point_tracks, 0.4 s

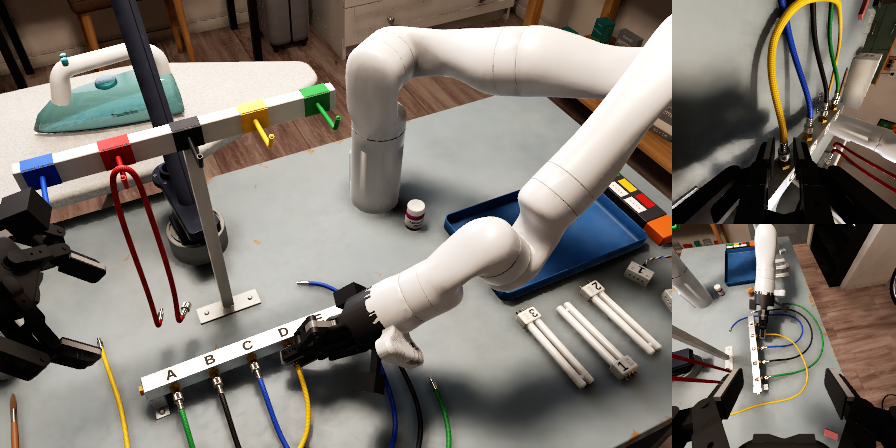R -224 78 526, 65 40 65, 22 72 -66, 85. L -48 183 826, -78 47 40, -59 -34 -74, 21. Camera 779, -1 -68 -73
0: (-59.1, 262.3, 0.448)
1: (89.4, 264.9, 0.560)
2: (82.0, 360.6, 0.491)
10: (369.4, 317.8, 0.778)
11: (291.7, 349.9, 0.811)
12: (309.8, 355.1, 0.841)

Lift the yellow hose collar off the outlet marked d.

0: (-58.8, 262.4, 0.448)
1: (89.6, 265.0, 0.560)
2: (82.3, 360.9, 0.490)
10: (376.6, 321.9, 0.792)
11: (294.7, 349.8, 0.812)
12: (309.5, 357.0, 0.843)
